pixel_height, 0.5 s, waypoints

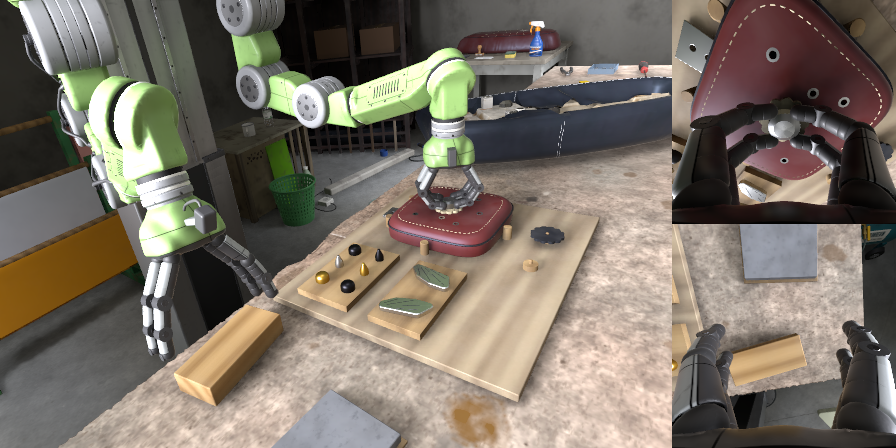R -193 337 432, 19 94 -27, -69 -7 -72, 126, tips 18 -74 147, 18 74 147, -18 74 147, -18 -74 147. L 177 411 800, 0 100 0, 100 0 -5, 11, tips 18 13 130, 18 -14 130, -18 -13 130, -18 15 130. Base. Camera 472, -6 47 88, 99 12 0

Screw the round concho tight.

R214313135 L447205062500544500489t500490494i500520487m500518489r500480487 B500500500
